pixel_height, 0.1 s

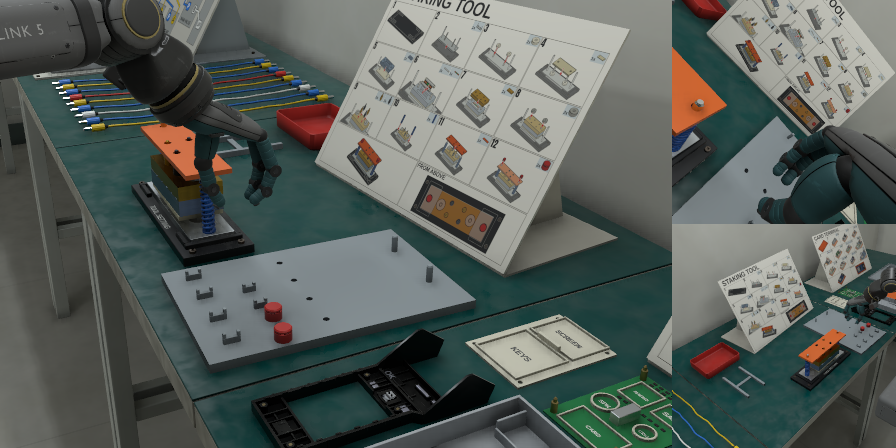R -103 326 770, 0 100 0, 89 0 45, 23, tips 13 21 104, 18 57 105, 4 58 105. Base. Camera 434, 0 42 91, 100 -1 0

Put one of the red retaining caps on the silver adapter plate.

R255238083500500500502t500498500i500502501m500501500 B500500500
